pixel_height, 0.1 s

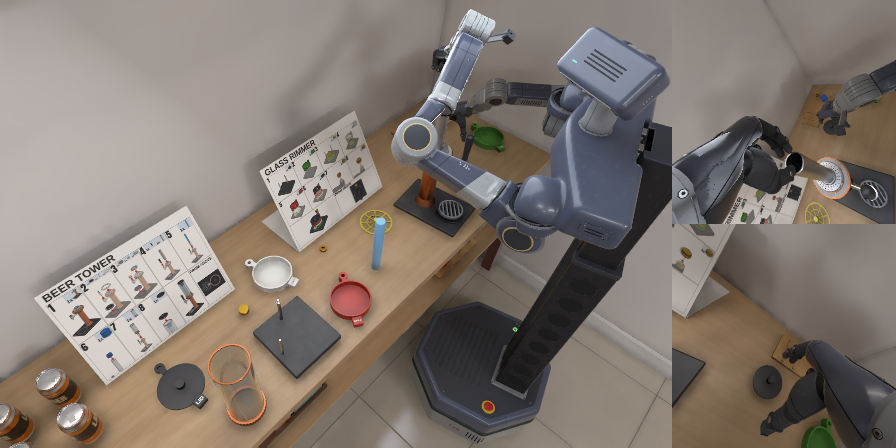R 410 1028 1323, -1 100 0, -71 0 71, 96, tips 15 -10 124, 24 103 125, 6 103 125, -10 40 66, -21 39 59. L 316 707 1127, 0 100 0, 13 0 -99, 18, tips 15 -31 124, 23 -63 125, 6 -64 125, -10 -40 66, -21 -39 59. Base. Camera 1196, 0 76 65, 100 0 0

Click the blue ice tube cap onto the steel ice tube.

R450130168500500500500t500500500i500500501m500500500r500500500l500500500 L449081489500500500502t500502500i500499500m500500500r500500500l500500501 B500500500
